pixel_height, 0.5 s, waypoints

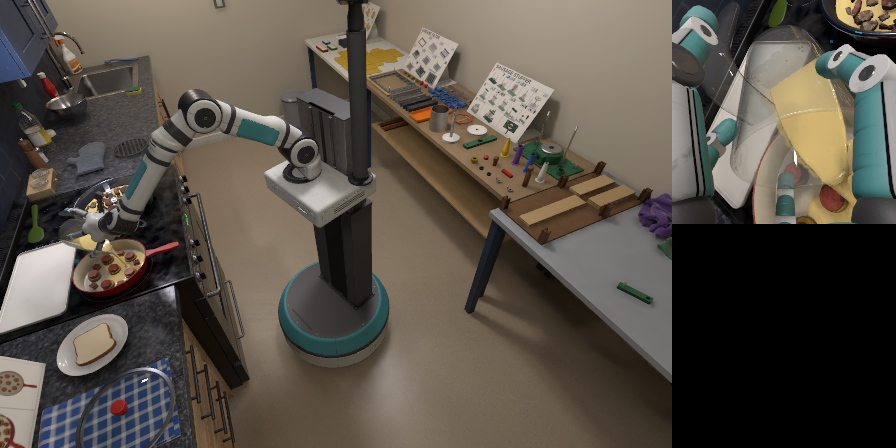R -899 818 879, -84 42 34, 39 91 -16, 157, tips 0 -82 149, 48 -14 150, 50 72 146, -51 74 146, -49 -14 150. Base. Camera 1125, -5 70 72, 100 7 0

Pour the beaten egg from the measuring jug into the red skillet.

R089229305504500510485t500529504i490501499m488479506r512479506l511501499 B500500500
